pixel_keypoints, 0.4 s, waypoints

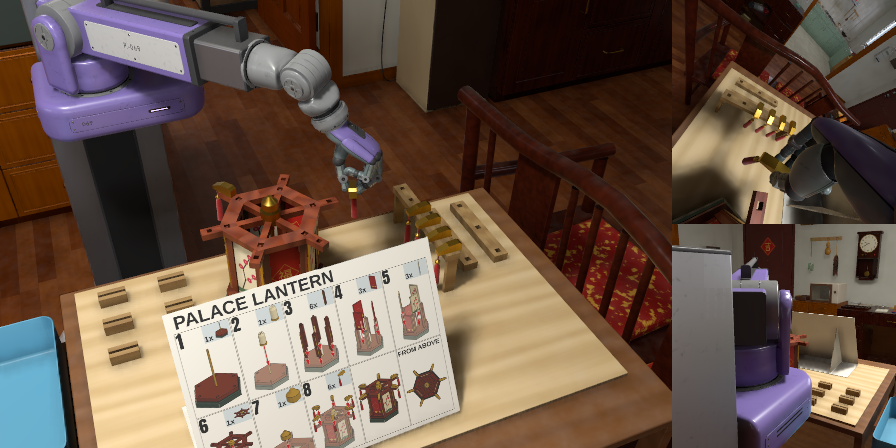R 31 -71 1296, -14 84 53, 99 11 10, 9, tips 16 36 124, 22 60 122, 4 59 120, -9 31 78, -18 32 70. Base. Camera 1803, -1 -77 -64

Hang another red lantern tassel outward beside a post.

R514353466496429486504438477t501519493i498491497m500493497r500500500l500501501 B500500500
